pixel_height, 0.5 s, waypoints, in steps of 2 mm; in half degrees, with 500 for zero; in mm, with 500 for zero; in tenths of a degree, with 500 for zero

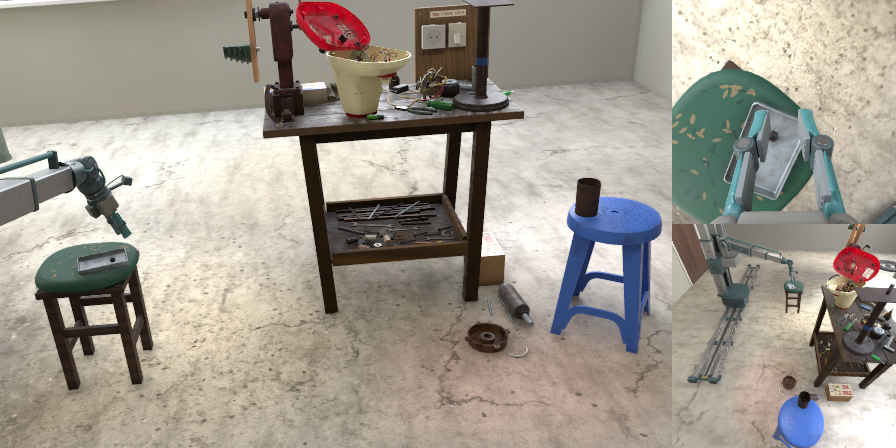R -681 852 1812, 24 94 24, 72 0 -69, 28. Base. Camera 1340, -3 43 90, 100 6 0

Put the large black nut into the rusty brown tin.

R109249218499489501500 B500500500
